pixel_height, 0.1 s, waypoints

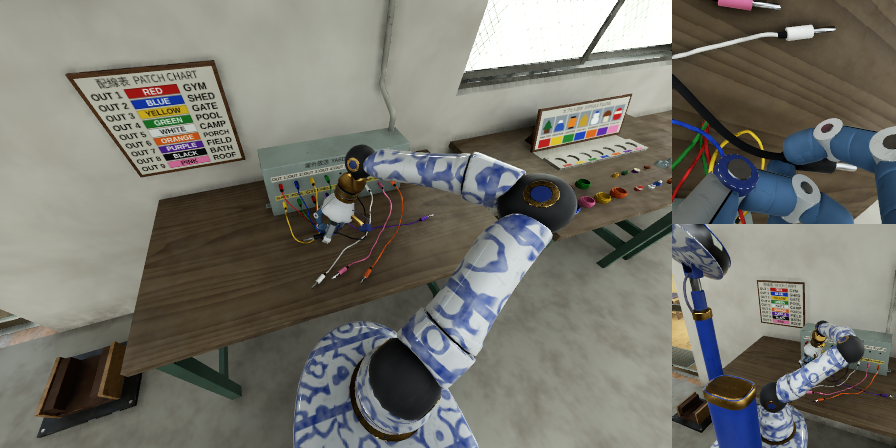R -29 563 449, -34 93 -11, -88 -36 -30, 16, tips 0 28 100, 9 3 132, -9 3 132. Base. Camera 705, 0 75 66, 100 0 0

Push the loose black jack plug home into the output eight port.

R325235142500500500485t500500500i495500497m505500497 B502455500
